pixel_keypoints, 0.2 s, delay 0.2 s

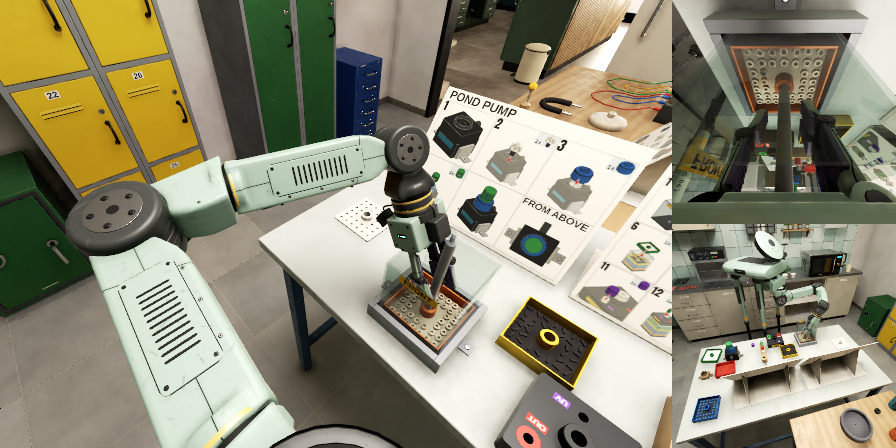R 172 106 551, 33 88 34, 74 -46 49, 42. Base. Head 0 44. Camera 557, 0 -73 -69

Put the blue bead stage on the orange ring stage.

R577476482
